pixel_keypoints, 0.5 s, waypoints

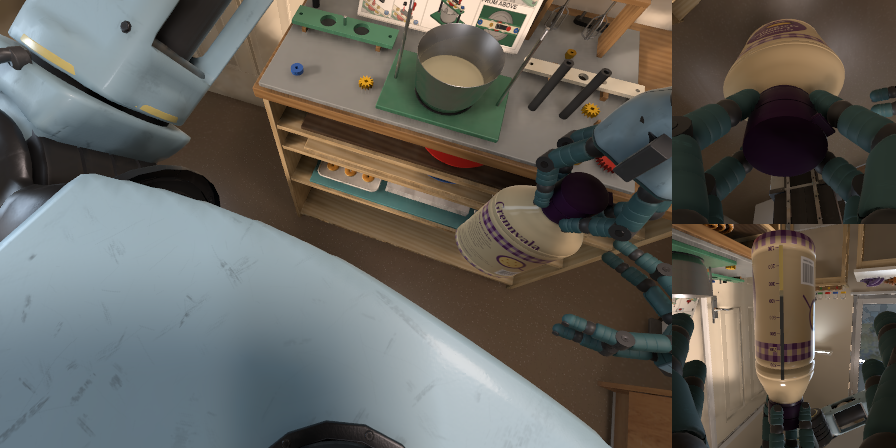R 335 85 409, -67 -49 56, -70 67 -26, 112, tips 18 -66 131, 19 66 131, -19 66 131, -19 -66 131. L 250 -24 341, -7 41 91, 58 76 -29, 28, tips 18 22 130, 19 -22 130, -19 -17 130, -19 17 130. Base. Head 35 69. Camera 1451, 0 -36 -93

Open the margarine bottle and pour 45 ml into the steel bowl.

R883697444793536455742652451t500500500i500499500m500500501r500501500 L871320411757470447731434435t499480492i504531483m504519491r504480491 B500500500 E500500
